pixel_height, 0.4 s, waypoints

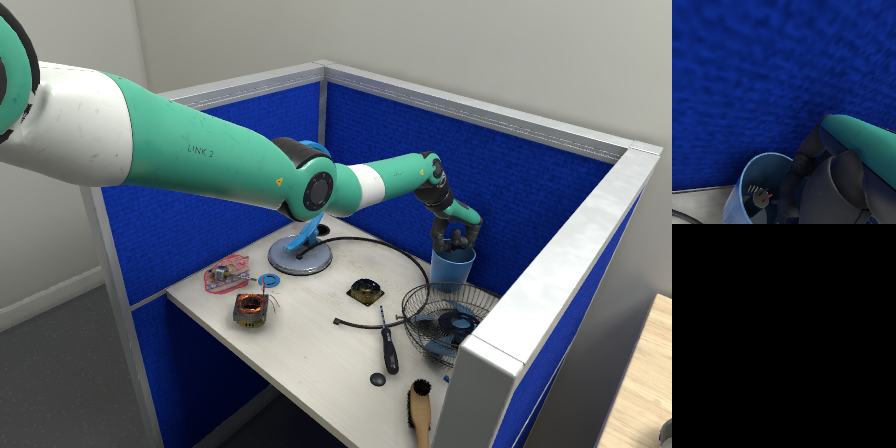R 316 633 907, 0 100 0, 98 0 22, 0, tips 24 47 133, 28 67 136, 9 54 81. Camera 751, 3 53 85, 100 -6 0

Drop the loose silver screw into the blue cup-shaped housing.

R450250118500500500521t500480501i497521500m500500510
